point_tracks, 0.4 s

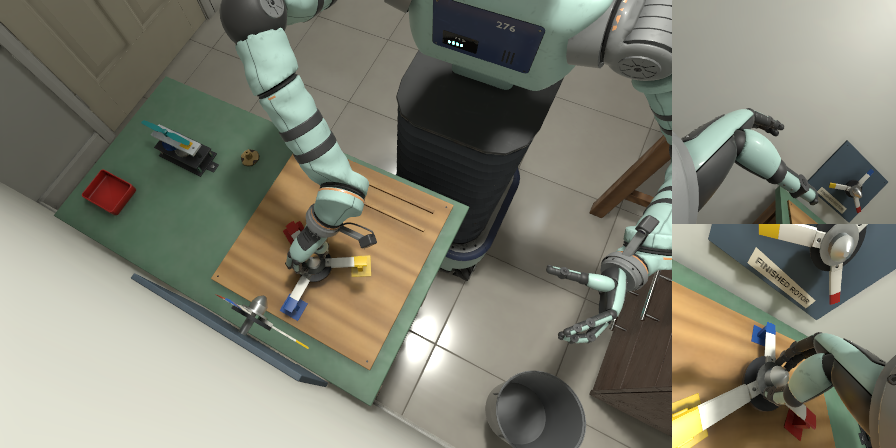R -47 72 859, 12 36 93, -86 50 -9, 30, tips 12 17 105, 20 60 106, 5 59 105. L 338 115 660, -100 -1 0, 1 -87 48, 81, tips 13 10 103, 18 -89 104, 3 -89 105. Base. Camera 867, -11 -37 -92
0: (299.6, 239.8, 0.747)
1: (322.2, 253.3, 0.861)
2: (300.2, 266.2, 0.856)
3: (0.012, 0.017, 0.105)
4: (0.020, 0.060, 0.106)
5: (0.005, 0.059, 0.105)
10: (639.6, 300.3, 0.660)
11: (551.9, 268.8, 0.684)
12: (568.1, 333.1, 0.635)
13: (0.013, 0.010, 0.103)
14: (0.018, -0.089, 0.104)
15: (0.003, -0.089, 0.105)
base: (0.000, 0.000, 0.000)

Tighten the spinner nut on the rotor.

0: (299.7, 239.5, 0.748)
1: (313.9, 248.6, 0.867)
2: (308.8, 271.5, 0.851)
3: (0.012, 0.019, 0.105)
10: (639.1, 300.4, 0.660)
11: (551.4, 269.0, 0.684)
12: (567.6, 333.3, 0.636)
